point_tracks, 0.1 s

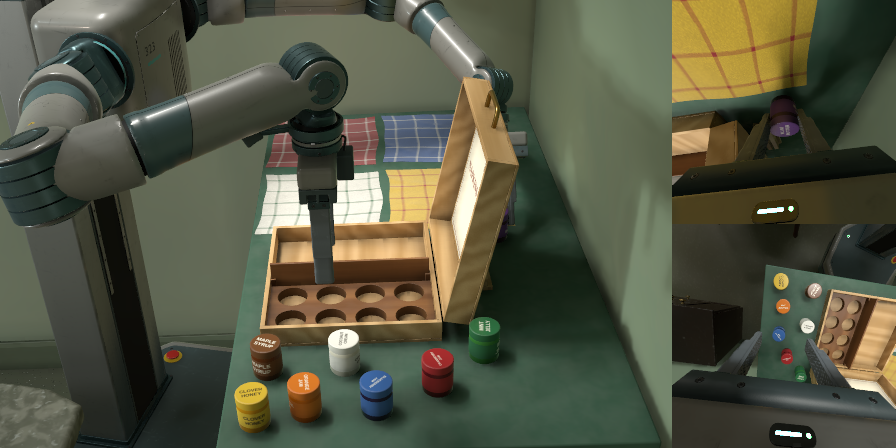R -15 42 1213, 5 85 52, 1 -53 85, 80. L 307 -8 1718, 4 100 -2, 100 -4 -4, 48. Base. Camera 1751, -5 -85 -52
0: (318.6, 176.7, 1.150)
1: (323.4, 275.3, 1.170)
2: (324.9, 234.4, 1.256)
10: (491.7, 156.7, 1.721)
11: (512.1, 218.1, 1.717)
12: (476.7, 219.5, 1.720)
base: (0.000, 0.000, 0.000)

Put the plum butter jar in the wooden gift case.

0: (318.7, 176.7, 1.150)
1: (323.5, 275.3, 1.171)
2: (325.1, 234.4, 1.256)
10: (491.4, 149.4, 1.721)
11: (510.3, 210.9, 1.717)
12: (478.0, 212.2, 1.720)
